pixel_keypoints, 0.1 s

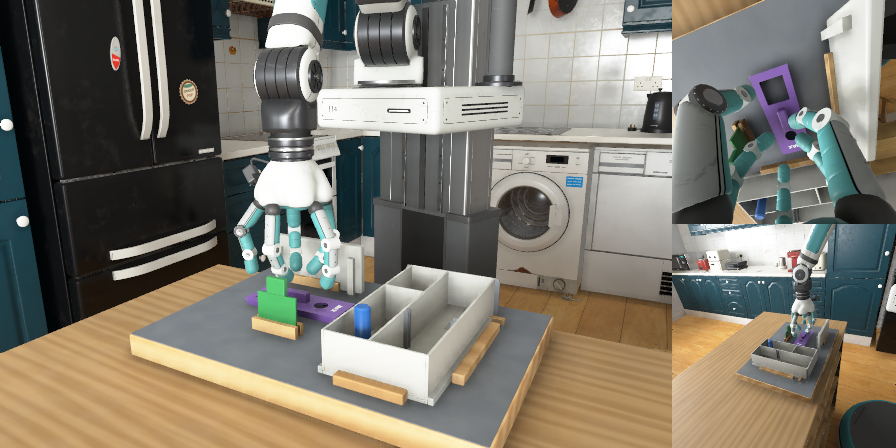R -55 59 732, 2 97 25, 98 3 -21, 84, tips 0 -64 146, 22 -7 146, 14 18 147, -37 51 147, -19 -6 146. Base. Camera 327, -2 -97 -25

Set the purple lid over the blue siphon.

R457448505t500499500i500500500m500500499r500500500l500500500 B500500500
